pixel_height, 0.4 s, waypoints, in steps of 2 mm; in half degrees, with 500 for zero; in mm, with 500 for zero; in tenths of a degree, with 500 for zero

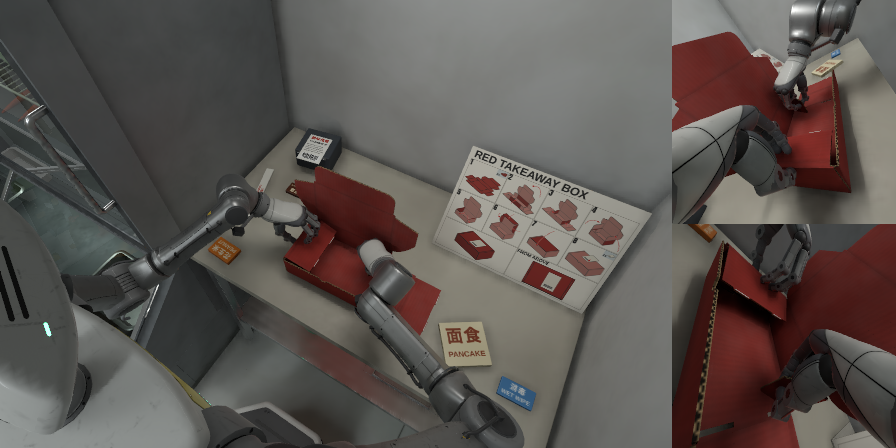R 80 995 561, 15 95 26, -42 -17 89, 0, tips 17 33 121, 21 47 120, 7 50 66, -11 47 60. L -114 948 617, 20 98 -3, -98 20 -3, 26, tips 15 -30 132, 24 -66 132, 6 -78 134, -11 -79 131. Base. Camera 1827, -2 82 58, 100 2 0

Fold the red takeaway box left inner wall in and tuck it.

R370267409500500501500t502524491i504482486m500499502r500499500 L301240437503530507500t499498500i501493502m500502501r500506500 B500500500
